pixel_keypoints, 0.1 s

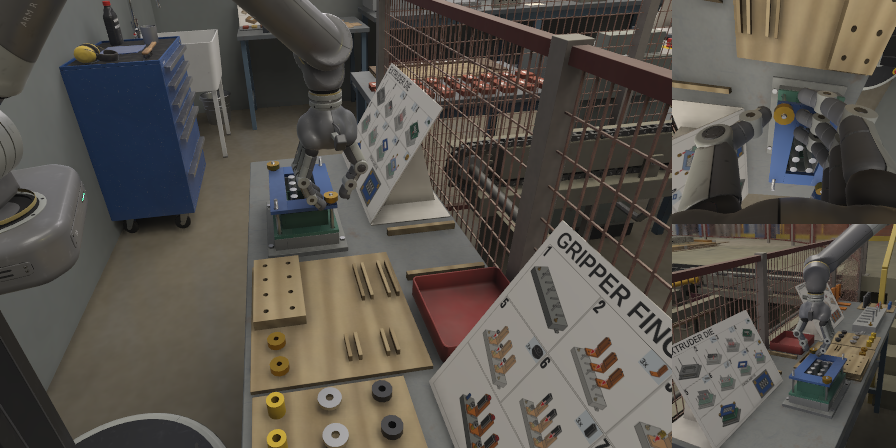R -11 -67 931, 4 85 53, -97 15 -16, 33, tips 0 -29 176, 30 26 178, 0 27 178, -30 26 178. Base. Camera 1427, -4 -85 -53

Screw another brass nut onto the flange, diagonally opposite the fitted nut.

R490365500507445502480453499t500500500i500500499m500500500r500500500 B500500500
